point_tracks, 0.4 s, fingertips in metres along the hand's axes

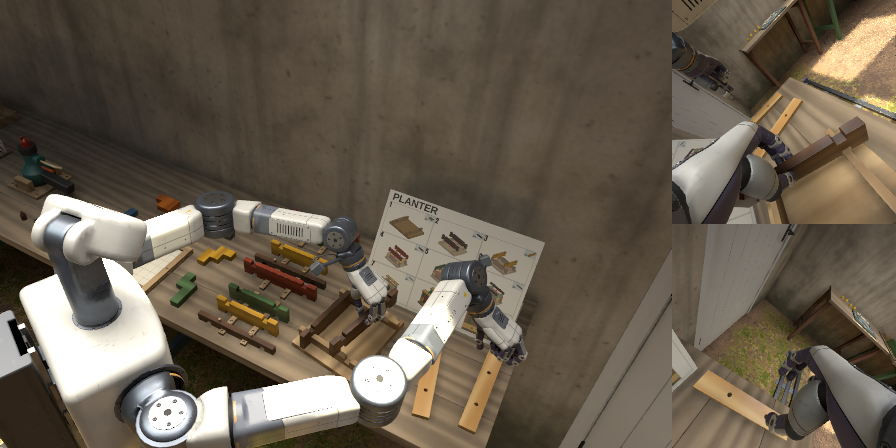R 358 285 1228, -2 76 65, 88 33 -35, 54, tips 15 12 124, 24 81 125, 6 81 125, -10 40 66, -22 39 59. L 73 226 1350, -2 76 64, -74 -45 50, 8, tips 15 -36 124, 24 -59 126, 7 -59 125, -10 -43 56, -22 -42 51. Base. Camera 1994, 2 -77 -64
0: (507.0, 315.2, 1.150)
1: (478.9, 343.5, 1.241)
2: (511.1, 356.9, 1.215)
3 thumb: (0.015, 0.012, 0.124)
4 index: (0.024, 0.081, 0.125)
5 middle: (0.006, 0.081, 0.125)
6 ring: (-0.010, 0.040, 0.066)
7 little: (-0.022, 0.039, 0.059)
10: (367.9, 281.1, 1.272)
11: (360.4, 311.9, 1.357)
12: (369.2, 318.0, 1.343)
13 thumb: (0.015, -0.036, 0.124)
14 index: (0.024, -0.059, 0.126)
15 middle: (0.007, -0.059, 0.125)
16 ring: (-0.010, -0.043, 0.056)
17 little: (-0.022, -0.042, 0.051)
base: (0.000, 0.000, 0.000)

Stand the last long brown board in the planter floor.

0: (507.1, 315.0, 1.150)
1: (478.9, 343.3, 1.240)
2: (511.3, 356.8, 1.214)
7 little: (-0.021, 0.040, 0.059)
10: (373.1, 289.1, 1.277)
11: (366.5, 320.4, 1.359)
12: (373.1, 324.4, 1.350)
13 thumb: (0.019, -0.060, 0.114)
14 index: (0.021, -0.045, 0.121)
15 middle: (0.006, -0.048, 0.119)
17 little: (-0.021, -0.041, 0.051)
